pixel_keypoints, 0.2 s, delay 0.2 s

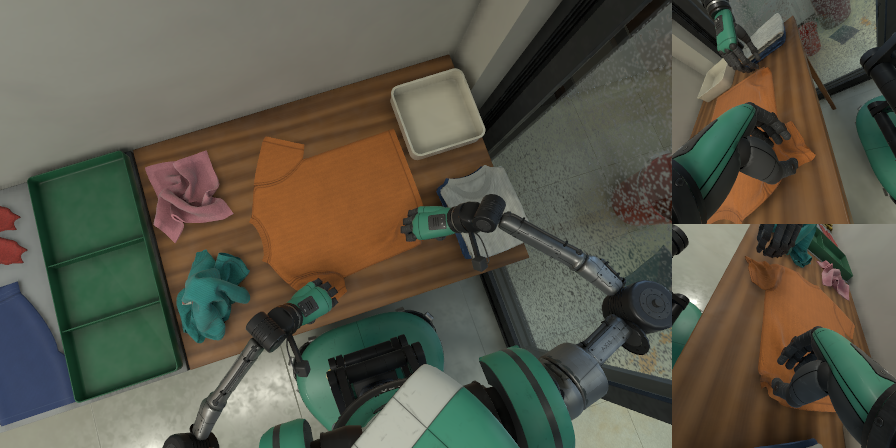R 212 30 1117, 1 18 98, -100 2 1, 22, tips 16 31 123, 21 67 125, 4 68 125, -12 68 122, -27 70 109. L -40 198 1084, 1 17 99, -83 55 -9, 29, tips 15 -25 124, 21 -69 125, 4 -70 125, -12 -70 122, -28 -72 109. Base. Camera 1164, 0 -17 -99

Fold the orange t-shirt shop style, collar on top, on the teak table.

R595503490595516491575515492t499493502i500502501m500501501r500502500l500502500 L480623489473633490492612491t500501500i500500500m500499500r500500500l500500500 B500500500
